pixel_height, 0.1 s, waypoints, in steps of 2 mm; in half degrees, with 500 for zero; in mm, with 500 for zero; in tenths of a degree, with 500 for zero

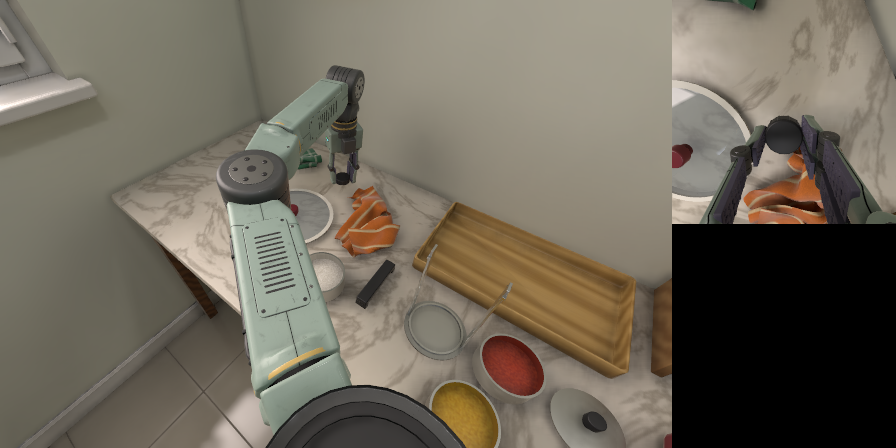R 18 500 660, -1 100 1, 95 0 32, 40. Base. Camera 1349, 0 73 69, 100 0 0

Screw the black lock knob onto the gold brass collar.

R360173449499499499491 B500500500
